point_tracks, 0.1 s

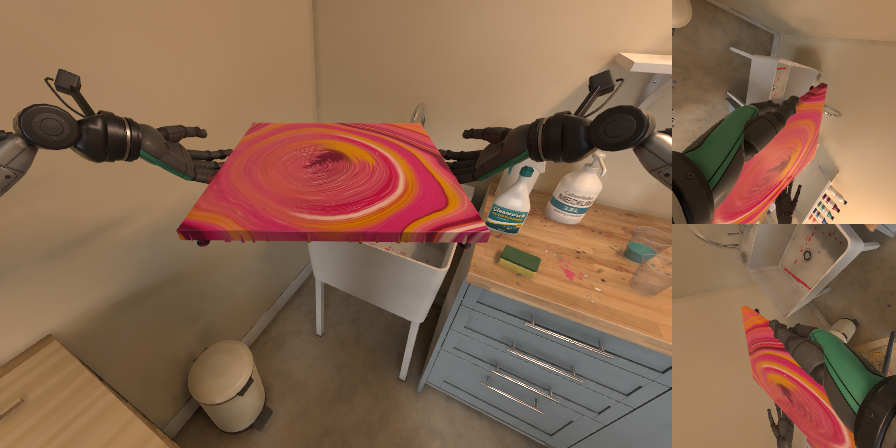R 189 -159 488, -85 -42 32, 11 44 89, 15, tips 69 88 87, 30 114 118, 5 122 125, -19 114 119, -42 97 103. L -193 -159 488, 86 -41 31, 11 -44 -89, 16, tips 69 -87 87, 30 -114 118, 5 -122 125, -19 -115 119, -43 -97 103. Base. Head 0 38. Camera 665, 0 -79 -62
0: (516.1, 155.6, 0.450)
1: (445.9, 124.2, 0.472)
2: (441.2, 139.0, 0.503)
3: (0.069, 0.088, 0.087)
4: (0.030, 0.114, 0.118)
5: (0.005, 0.122, 0.125)
6: (-0.019, 0.114, 0.119)
7: (-0.042, 0.097, 0.103)
10: (151.1, 155.1, 0.451)
11: (221.5, 124.2, 0.472)
12: (226.5, 139.2, 0.504)
13: (0.069, -0.087, 0.087)
14: (0.030, -0.114, 0.118)
15: (0.005, -0.122, 0.125)
16: (-0.019, -0.115, 0.119)
17: (-0.043, -0.097, 0.103)
base: (0.000, 0.000, 0.000)
head: (-0.001, 0.663)

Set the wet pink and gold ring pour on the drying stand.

0: (516.1, 155.2, 0.449)
1: (445.7, 123.9, 0.472)
2: (441.1, 138.4, 0.502)
4: (0.030, 0.113, 0.118)
5: (0.006, 0.120, 0.126)
7: (-0.042, 0.096, 0.103)
10: (150.9, 154.9, 0.450)
11: (221.5, 124.2, 0.472)
12: (226.3, 138.6, 0.503)
15: (0.006, -0.119, 0.127)
17: (-0.042, -0.097, 0.104)
base: (-0.003, 0.001, 0.004)
